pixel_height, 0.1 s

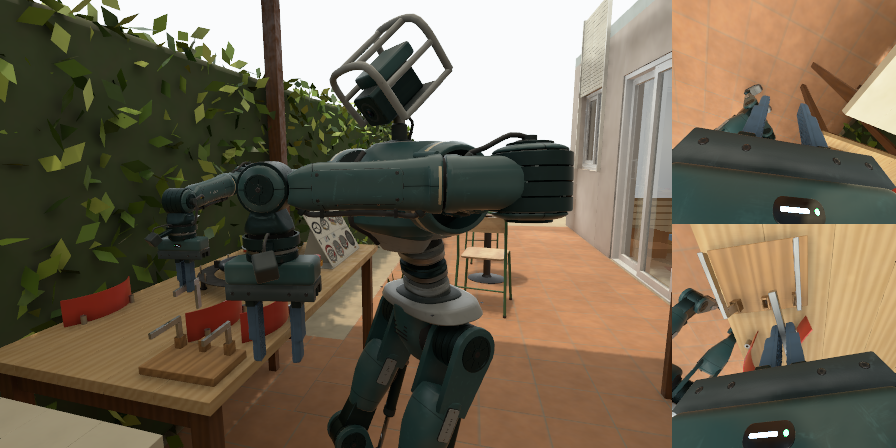R -371 296 944, 0 100 0, -98 0 20, 7. L -81 240 486, 1 100 0, -99 1 16, 40. Base. Camera 471, 0 16 99, 100 3 0

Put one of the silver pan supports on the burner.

R186281179500493500493 L278349231 B500500500
